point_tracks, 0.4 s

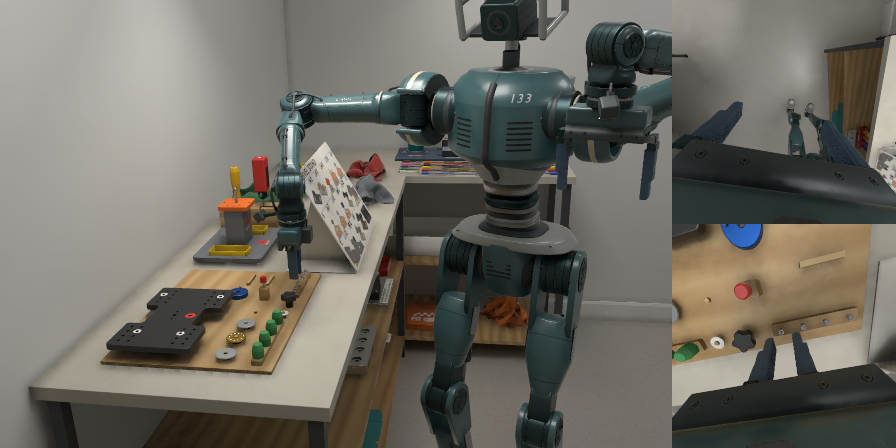R -97 113 1561, 4 94 33, 17 -33 93, 24. L 406 -58 996, 4 95 32, -81 -15 56, 110. Base. Camera 673, -4 -95 -32
0: (291.3, 222.9, 1.522)
1: (292.3, 274.1, 1.541)
2: (296.5, 266.8, 1.582)
10: (608.3, 105.8, 0.958)
11: (558.3, 179.9, 1.033)
12: (647.3, 190.1, 0.960)
base: (0.000, 0.000, 0.000)

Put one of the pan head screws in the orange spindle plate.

0: (293.3, 230.7, 1.522)
1: (294.2, 281.9, 1.540)
2: (298.4, 274.4, 1.581)
10: (608.3, 105.7, 0.958)
11: (558.4, 179.7, 1.033)
12: (647.3, 190.0, 0.960)
